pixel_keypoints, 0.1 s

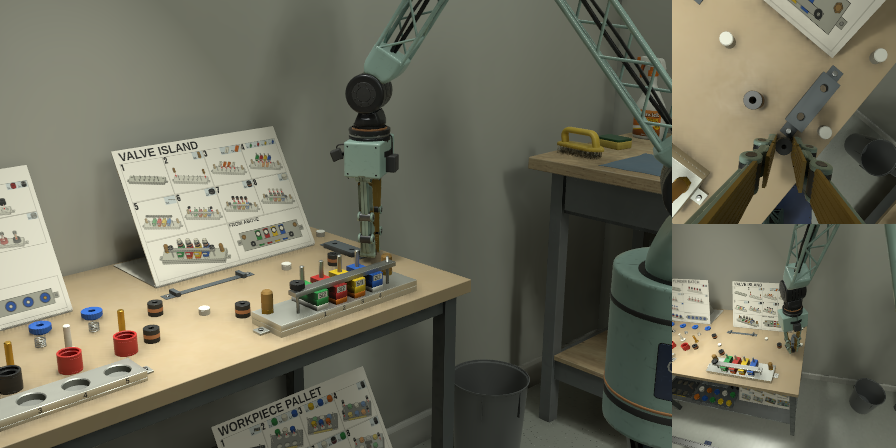R 76 44 1910, 2 96 29, 32 -28 90, 26. Base. Camera 621, -2 -96 -28

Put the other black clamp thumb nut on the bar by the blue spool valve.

R534445490534526497535521485
